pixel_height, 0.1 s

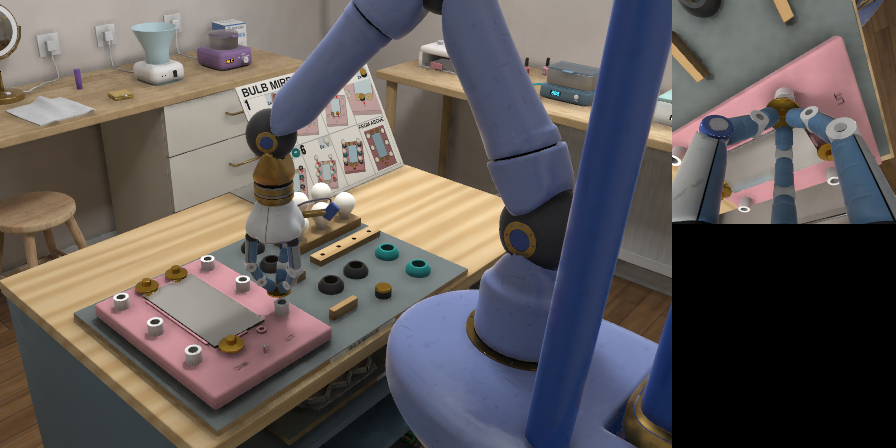R -87 597 948, 1 100 0, -24 1 -97, 8, tips 0 -14 146, 10 5 146, -9 6 146. Base. Camera 696, 0 46 89, 100 -1 0

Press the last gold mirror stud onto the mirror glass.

R265296092499500500492t500515492i482490488m520488486 B500500500
